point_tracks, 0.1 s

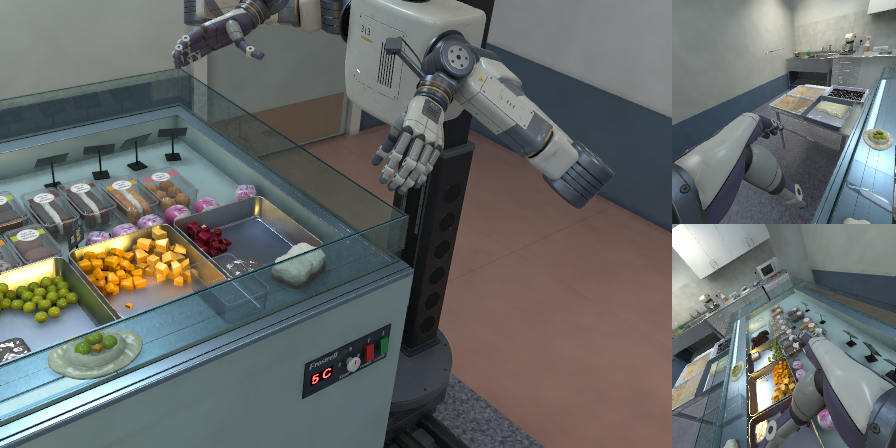R -237 -327 1565, 6 88 -47, -100 3 -7, 96, tips 15 -36 106, 21 130 107, 4 130 108, -13 131 105, -30 123 85. L 77 -90 1271, -57 79 22, -10 -34 94, 96, tips 15 12 123, 21 -106 124, 4 -106 125, -13 -107 122, -28 -104 102. Camera 938, 9 -85 -52
0: (217.9, 15.6, 1.621)
1: (246.3, 60.1, 1.569)
2: (188.3, 61.2, 1.561)
3: (0.015, -0.036, 0.106)
4: (0.021, 0.130, 0.107)
5: (0.004, 0.130, 0.108)
6: (-0.013, 0.131, 0.105)
7: (-0.030, 0.123, 0.085)
10: (425.9, 107.7, 1.245)
11: (376.6, 158.8, 1.326)
12: (387.6, 178.0, 1.217)
13: (0.015, 0.012, 0.123)
14: (0.021, -0.106, 0.124)
15: (0.004, -0.106, 0.125)
16: (-0.013, -0.107, 0.122)
17: (-0.028, -0.104, 0.102)

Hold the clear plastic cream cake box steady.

0: (217.9, 15.7, 1.621)
1: (246.3, 60.1, 1.569)
2: (188.3, 61.3, 1.561)
5: (0.004, 0.129, 0.109)
7: (-0.030, 0.125, 0.083)
10: (402.3, 114.8, 1.253)
11: (374.4, 168.1, 1.353)
12: (361.5, 186.3, 1.246)
